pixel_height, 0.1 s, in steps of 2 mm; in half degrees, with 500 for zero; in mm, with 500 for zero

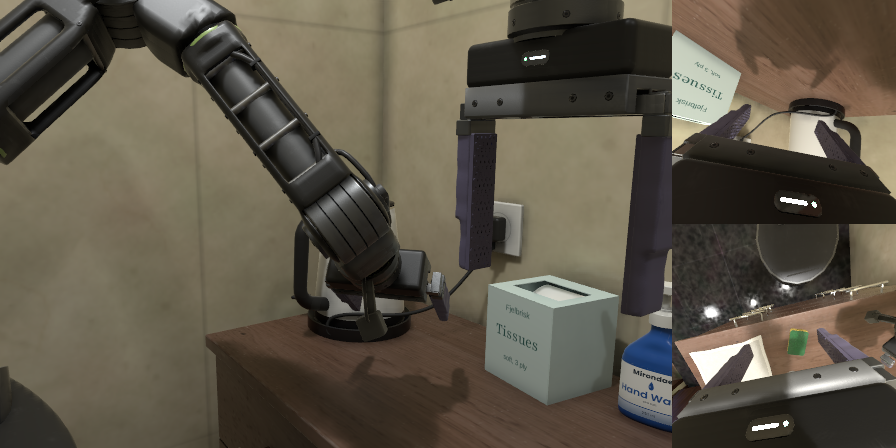R 136 88 343, 0 100 0, -55 0 83, 110. L 84 232 711, 29 57 77, -94 0 35, 110. Camera 1155, 0 17 99, 100 0 0

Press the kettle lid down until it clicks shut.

done
